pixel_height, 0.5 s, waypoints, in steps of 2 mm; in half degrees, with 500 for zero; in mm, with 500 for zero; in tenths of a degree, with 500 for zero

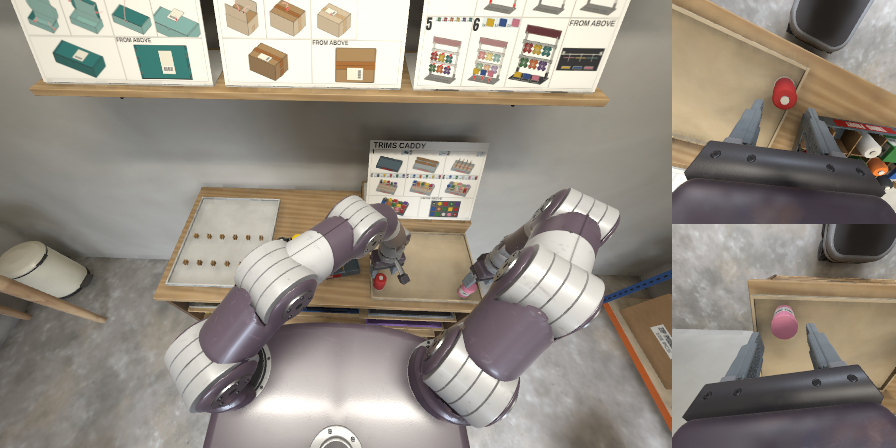R 460 820 334, -1 100 1, -98 -1 -18, 60. L 155 820 370, -1 100 0, -98 -1 -17, 57. Base. Camera 1757, 0 82 57, 100 0 0

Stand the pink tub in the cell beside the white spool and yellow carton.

R476280469500500499500 L381270469499500499500 B500501500
